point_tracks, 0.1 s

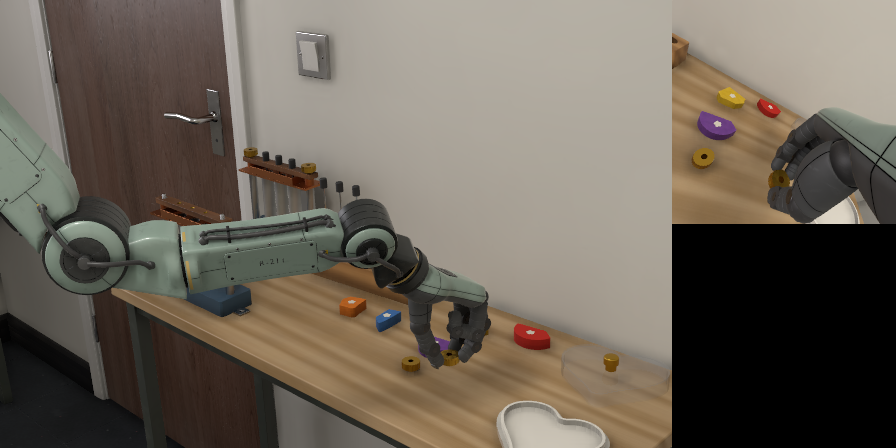R 161 182 1366, 11 91 39, 87 -28 40, 18, tips 19 36 148, 31 73 150, 8 74 150, -13 50 68. Base. Camera 749, -5 -93 -36
0: (442.2, 275.2, 1.319)
1: (436.8, 354.6, 1.359)
2: (459.0, 345.6, 1.374)
3: (0.019, 0.036, 0.148)
4: (0.031, 0.073, 0.150)
5: (0.008, 0.074, 0.150)
6: (-0.013, 0.050, 0.068)
base: (0.000, 0.000, 0.000)

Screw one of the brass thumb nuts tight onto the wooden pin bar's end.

0: (411.2, 262.2, 1.335)
1: (416.8, 336.3, 1.385)
2: (429.0, 328.8, 1.396)
3: (0.022, 0.053, 0.144)
4: (0.029, 0.063, 0.147)
5: (0.007, 0.066, 0.147)
6: (-0.014, 0.051, 0.068)
